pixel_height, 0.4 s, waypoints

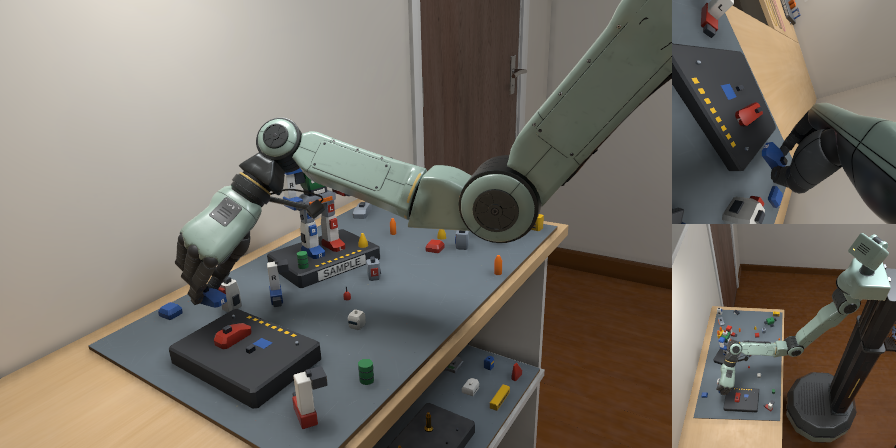R -243 392 770, -44 88 20, -47 -4 -88, 11, tips 18 34 149, 21 74 150, 8 54 75, -14 52 67. Base. Camera 476, -3 36 93, 100 8 0

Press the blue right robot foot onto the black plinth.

R267285075500464498489t503520494i503480493m500500500r500499500 B500500500
